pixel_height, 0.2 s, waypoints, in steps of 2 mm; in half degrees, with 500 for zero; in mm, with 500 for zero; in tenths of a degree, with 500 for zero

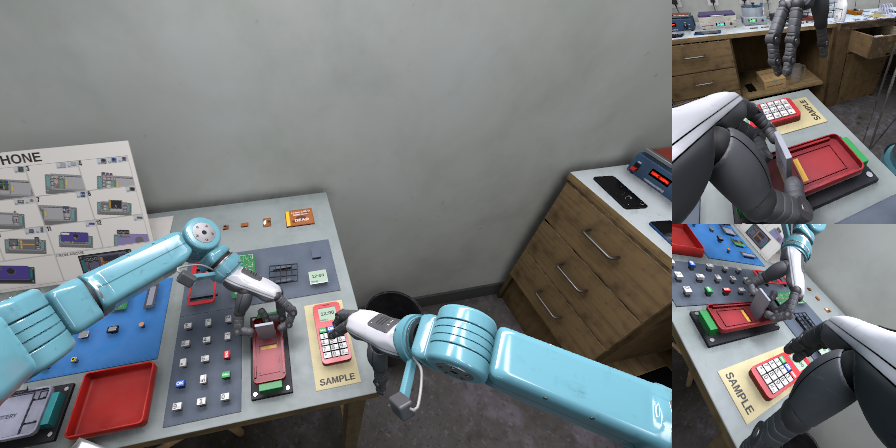R 35 547 228, -17 98 -7, -63 -6 77, 96, tips 15 -12 123, 21 106 124, 4 106 125. L -133 592 292, 10 77 -62, -99 0 -16, 27, tips 16 -18 107, 16 -76 108, 6 -43 74. Base. Camera 1455, 0 71 71, 100 0 0

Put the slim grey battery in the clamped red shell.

L266335431486500497501t500500500i500500500m500500499 B500500500
